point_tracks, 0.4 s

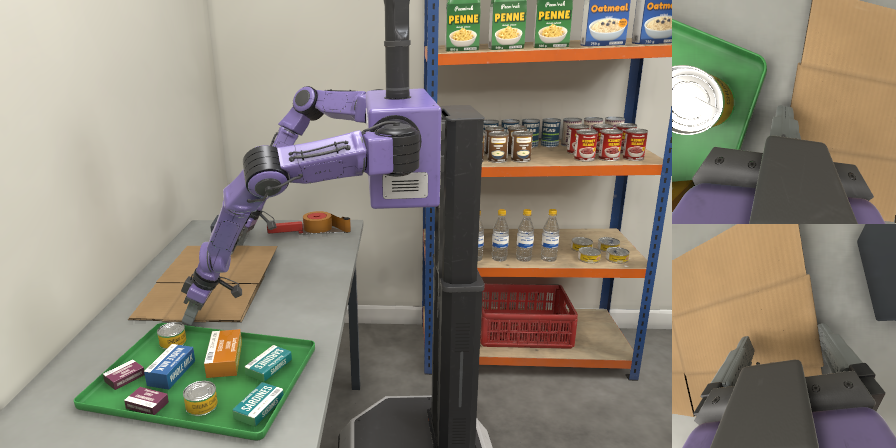R -345 77 1961, -45 87 20, 12 -16 98, 94. L -395 254 1554, -42 81 40, 11 -39 91, 0. Base. Camera 777, -4 -94 -35
0: (248.1, 214.8, 1.937)
1: (228.1, 249.1, 1.905)
2: (238.1, 242.6, 2.016)
10: (202.7, 282.9, 1.506)
11: (189.1, 315.4, 1.563)
12: (186.5, 319.4, 1.545)
base: (0.000, 0.000, 0.000)

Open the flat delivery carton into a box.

0: (243.7, 195.0, 1.887)
1: (223.1, 229.9, 1.853)
2: (233.5, 224.6, 1.965)
10: (202.2, 283.5, 1.501)
11: (189.6, 314.3, 1.565)
12: (186.5, 319.8, 1.543)
